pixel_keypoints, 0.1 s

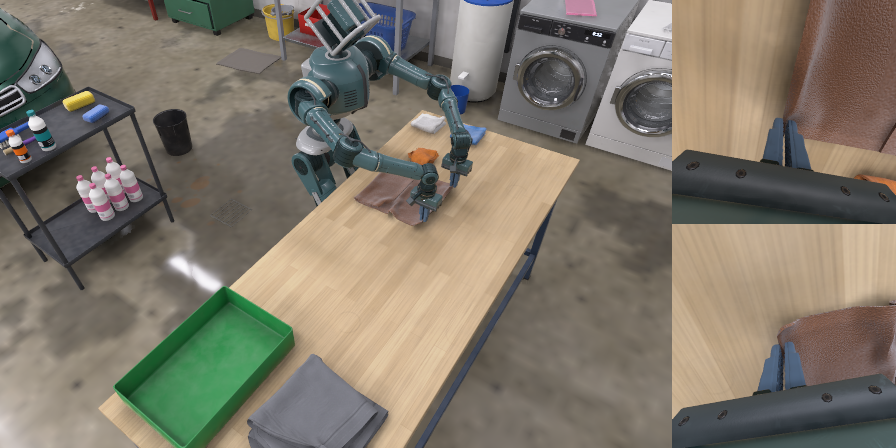R 335 -25 1886, 4 72 69, -80 -39 45, 5. L 481 -165 2023, 3 72 69, -81 -39 44, 5. Base. Camera 1350, -4 -72 -69

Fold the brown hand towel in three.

R588447495591487492582482495 L619397495612432496621436493 B500500500
